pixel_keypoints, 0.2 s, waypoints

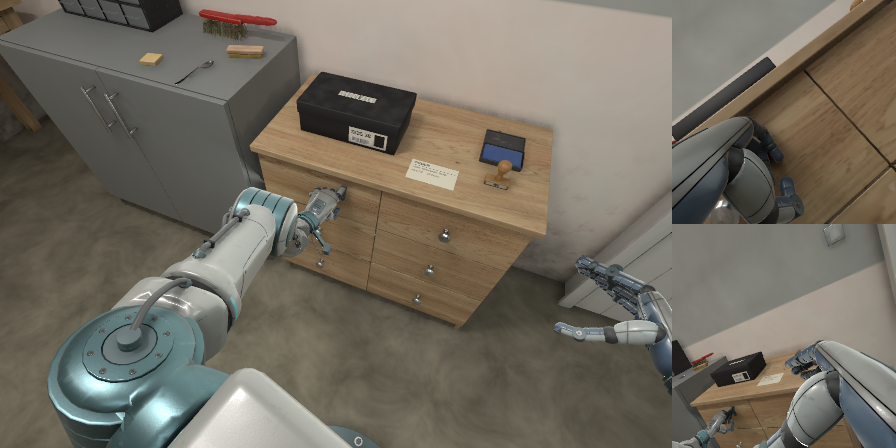R 355 104 507, -74 -19 65, 50 -80 34, 93, tips 15 -10 122, 21 103 119, 4 105 123, -13 105 119, -28 101 98. L 15 -60 1011, 40 -5 91, -39 89 22, 7, tips 17 -29 104, 18 -66 105, 7 -36 87, -9 -32 78, -18 -32 70. Camera 816, 0 -60 -80

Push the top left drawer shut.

R849649501 L485470490499479492505463490t500501500i500499500m500500500r500500500l501500500
